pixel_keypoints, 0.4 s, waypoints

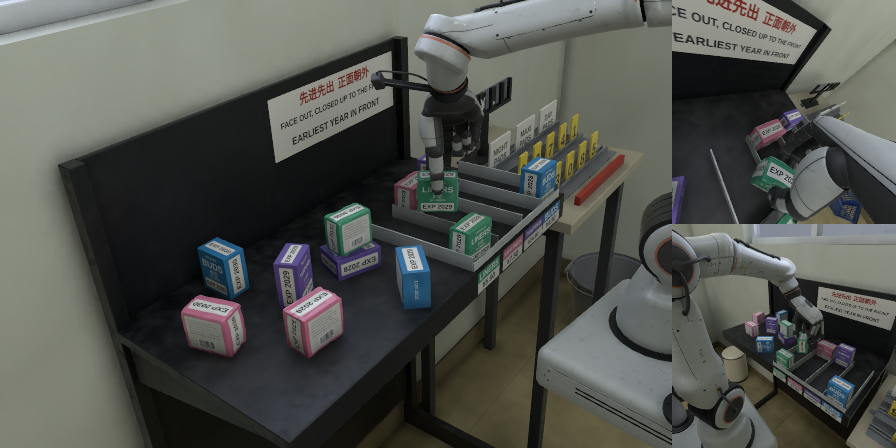R 194 -86 1224, 6 94 34, 20 -35 92, 37, tips 21 37 177, 34 95 178, 9 95 178, -14 57 91, -30 56 82. Base. Camera 651, -8 -87 -48

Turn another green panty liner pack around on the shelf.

R590348493603446497589437491t500501500i499498499m500498499r500500501l500500500
